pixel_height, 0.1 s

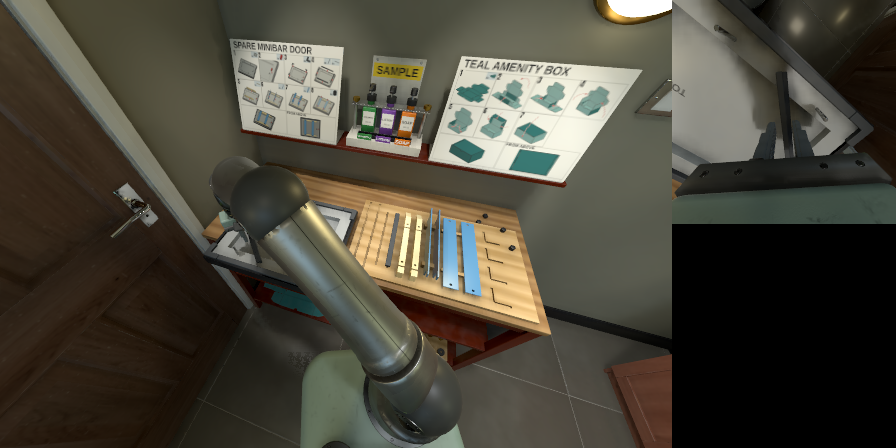R -288 595 464, 0 100 0, -90 0 -44, 22. Base. Camera 697, 0 75 66, 100 0 0

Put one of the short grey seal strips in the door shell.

R250236097500500500500 B500500500
